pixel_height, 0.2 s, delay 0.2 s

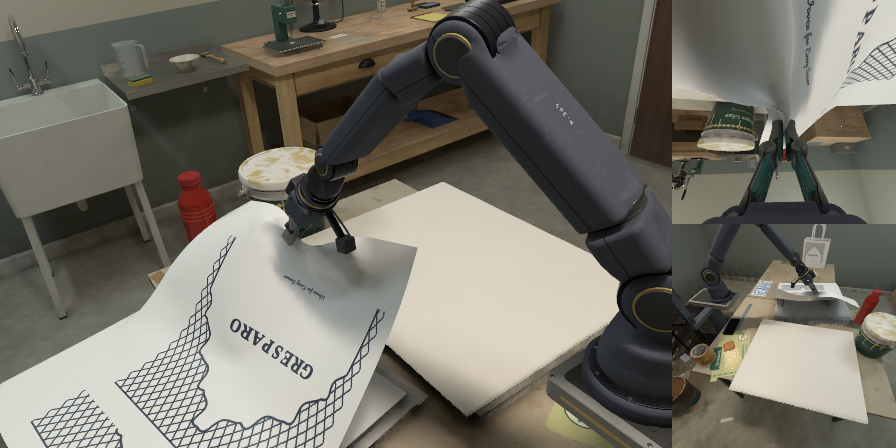R -129 515 857, -42 79 44, -72 0 -69, 2. Camera 755, -5 50 86, 100 10 0

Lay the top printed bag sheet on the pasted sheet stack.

R308213273500503500498
